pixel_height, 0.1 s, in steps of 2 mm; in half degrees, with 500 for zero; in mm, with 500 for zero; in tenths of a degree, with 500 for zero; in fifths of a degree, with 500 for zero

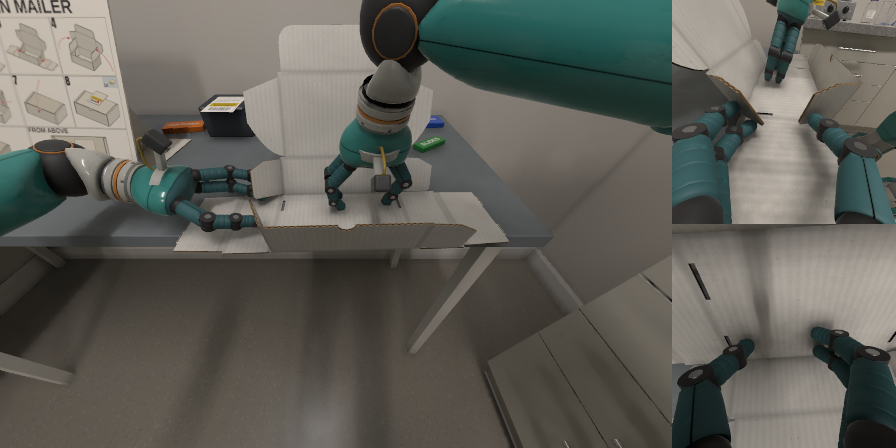R 46 237 301, -4 97 24, -100 -3 -4, 64, tips 0 -42 146, 12 37 146, -12 41 147. L -135 226 271, 96 29 3, 4 -3 -100, 67, tips 0 36 149, 12 -57 149, -12 -39 150. Base. Head 0 45. Camera 1018, 0 70 71, 100 0 0

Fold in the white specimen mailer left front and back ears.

R363203385499500500499t500499501i500497501m500500500 L250203396500500500499t500508496i500512500m500496497 B500500500
